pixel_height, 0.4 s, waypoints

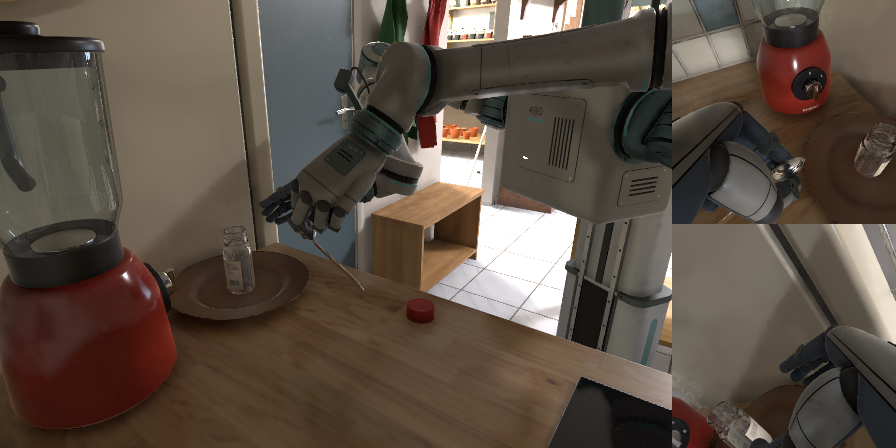R -94 243 706, -60 26 -75, -78 -2 62, 70, tips 15 5 122, 21 89 123, 4 90 123, -13 90 119, -28 91 104. L -44 207 542, -27 88 40, 65 -14 75, 0, tips 16 -40 120, 24 -54 121, 8 -55 122, -8 -29 64, -18 -30 57. Camera 346, -1 36 93, 100 3 0

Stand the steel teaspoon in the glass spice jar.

R284209103500499500501t500499500i500500500m501500500r500499500l500500500 L280180192528507521500t504475486i497511496m498512494r500500499l501500500
